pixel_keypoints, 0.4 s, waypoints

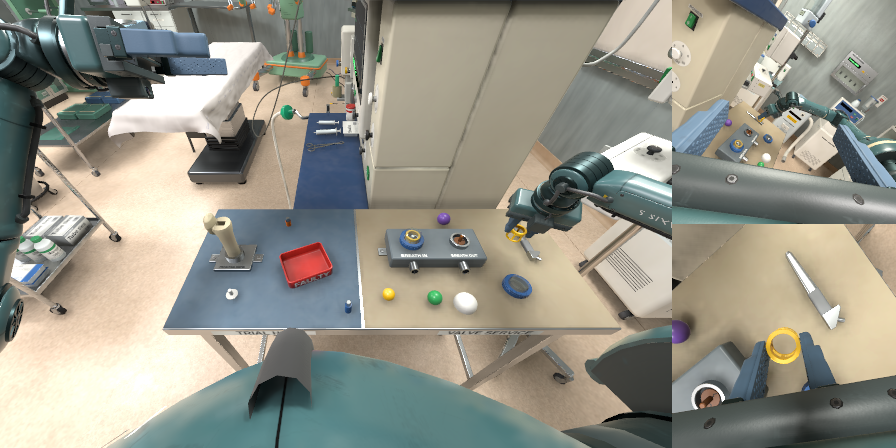R 432 13 606, 16 44 88, 90 29 -31, 33. L -159 -207 322, 98 -10 20, 22 37 -90, 110. Base. Head -9 46. Camera 536, 0 -69 -72

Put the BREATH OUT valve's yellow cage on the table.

R706478523668510517689519521 L263248500 B500500500
